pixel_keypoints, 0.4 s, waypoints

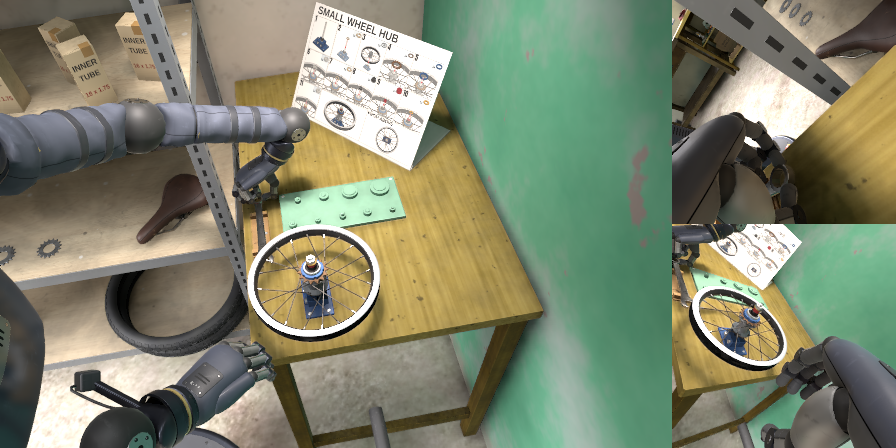R -140 224 740, 21 44 87, 54 -80 27, 40, tips 15 20 124, 21 75 125, 4 74 126, -12 75 122, -27 77 109. L -180 -48 1200, 8 78 62, 99 -14 5, 10, tips 20 -30 106, 18 -63 109, 6 -45 62, -10 -43 56, -22 -42 51. Base. Camera 897, -6 -63 -77

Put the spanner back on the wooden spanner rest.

R366706500389761499415703501t500499500i500500500m500500500r500499500l500500500 L413402500427467500418469500t500500500i500500499m500500500r500500500l501500500 B500500500
